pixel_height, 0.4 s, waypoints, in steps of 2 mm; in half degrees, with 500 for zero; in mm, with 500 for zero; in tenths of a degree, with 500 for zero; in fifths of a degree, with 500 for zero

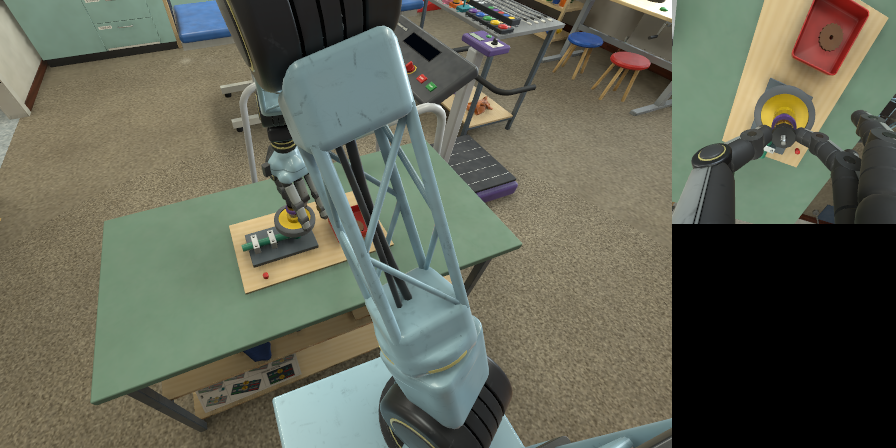R -119 644 628, 0 100 1, 67 1 -74, 26, tips 0 -26 176, 30 96 176, 0 23 178, -30 98 176. Base. Head -20 50. Camera 1629, 0 77 64, 100 0 0

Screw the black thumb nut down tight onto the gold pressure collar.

R291198493500539500486t500508497i500500500m500486496r500500500 B500500501 E500500
